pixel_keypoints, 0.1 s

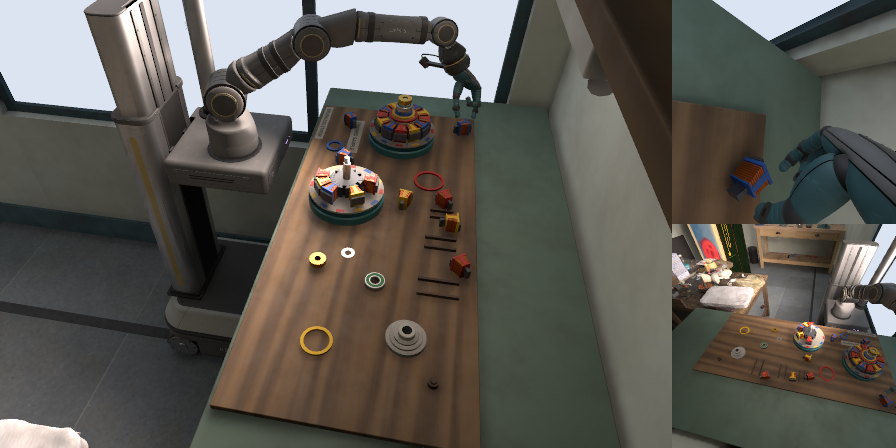R 336 -286 1296, -4 97 22, 90 -6 44, 25, tips 12 13 104, 12 65 106, 5 37 62. Base. Camera 765, 0 -72 -69

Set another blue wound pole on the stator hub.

R630276513621347515632348512t500505500i500495499m500500500 B500500500
